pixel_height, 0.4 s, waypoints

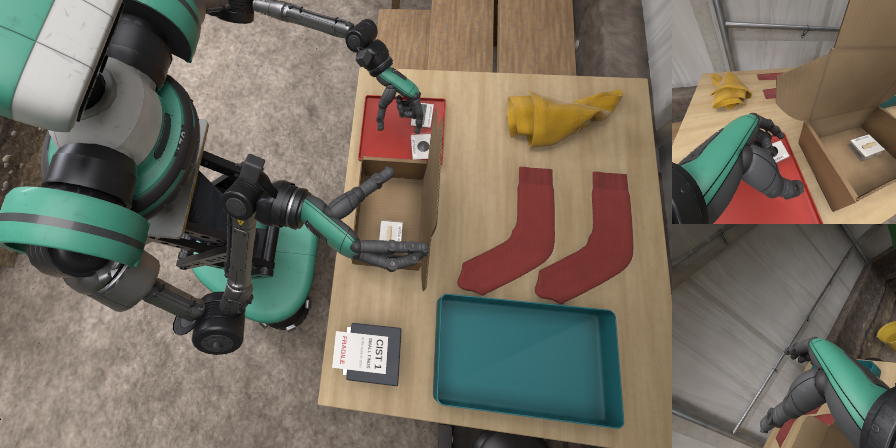R 38 531 181, 94 7 33, 33 1 -94, 96, tips 15 -12 123, 21 106 124, 4 106 125, -13 107 122, -28 104 102. L 68 882 516, -9 77 -63, -99 1 15, 49, tips 15 -3 125, 15 -90 126, 6 -44 74, -10 -40 66, -21 -39 59. Base. Camera 996, -9 95 30, 100 10 0

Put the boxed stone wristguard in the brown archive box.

R401210465 L426089073500504501499t500500500i500500500m500500500r500500500l500500500 B500500500
